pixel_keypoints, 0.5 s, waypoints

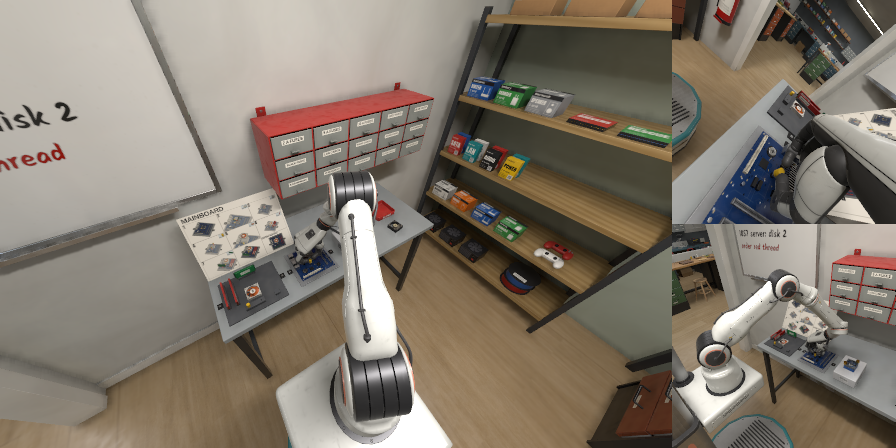R -122 166 1042, -8 65 76, -84 37 -40, 4, tips 24 48 155, 25 83 157, 9 62 93, -14 58 83, -31 58 75. Base. Camera 881, 0 -72 -70

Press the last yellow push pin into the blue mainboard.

R468526462472546468465551463t500500500i500502499m499499510r500499509l501497509 B500500500
